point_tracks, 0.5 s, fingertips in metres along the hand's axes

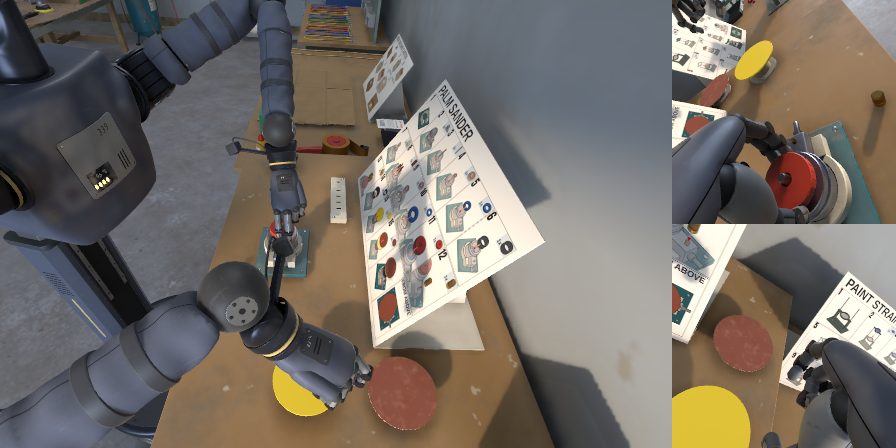R -14 223 490, -6 71 70, 98 19 -10, 38, tips 15 11 114, 15 84 115, 6 43 74, -10 40 66, -21 39 59. L -128 6 800, -6 71 70, -23 -70 68, 51, tips 15 -14 124, 24 -80 125, 6 -80 126, -10 -42 56, -22 -41 51. Base. Camera 656, 6 -71 -70
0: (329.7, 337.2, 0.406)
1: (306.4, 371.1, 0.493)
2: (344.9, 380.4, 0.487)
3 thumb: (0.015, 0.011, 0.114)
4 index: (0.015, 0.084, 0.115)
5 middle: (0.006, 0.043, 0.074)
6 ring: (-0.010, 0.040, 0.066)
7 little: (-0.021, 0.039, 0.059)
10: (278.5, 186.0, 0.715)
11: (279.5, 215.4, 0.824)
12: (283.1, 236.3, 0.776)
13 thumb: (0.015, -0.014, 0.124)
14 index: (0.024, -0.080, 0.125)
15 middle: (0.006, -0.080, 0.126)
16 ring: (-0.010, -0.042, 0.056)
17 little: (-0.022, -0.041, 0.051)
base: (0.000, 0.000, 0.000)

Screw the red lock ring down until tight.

0: (329.8, 337.3, 0.406)
1: (306.3, 371.2, 0.493)
2: (345.0, 380.5, 0.487)
4 index: (0.015, 0.083, 0.115)
5 middle: (0.006, 0.044, 0.073)
10: (279.0, 185.9, 0.714)
11: (283.8, 217.3, 0.819)
12: (279.4, 234.0, 0.779)
13 thumb: (0.016, -0.035, 0.120)
14 index: (0.023, -0.070, 0.124)
15 middle: (0.006, -0.069, 0.123)
16 ring: (-0.010, -0.043, 0.056)
17 little: (-0.021, -0.041, 0.051)
